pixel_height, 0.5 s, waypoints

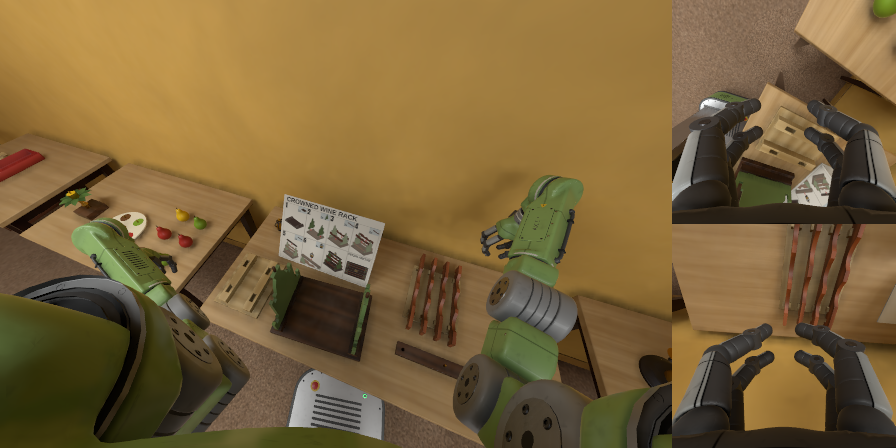R 513 622 381, 0 100 0, -97 0 25, 24, tips 18 -20 147, 18 20 146, -18 20 146, -18 -20 147. L -564 696 309, 0 100 0, -15 0 99, 51, tips 18 33 147, 18 -34 147, -18 -34 147, -18 34 147. Base. Camera 911, 0 79 62, 100 0 0

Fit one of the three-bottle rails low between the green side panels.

R464284104499516499501t500500500i500500501m500501500r500500500 L164279216500500500501t500500500i500499500m500499500r500501500
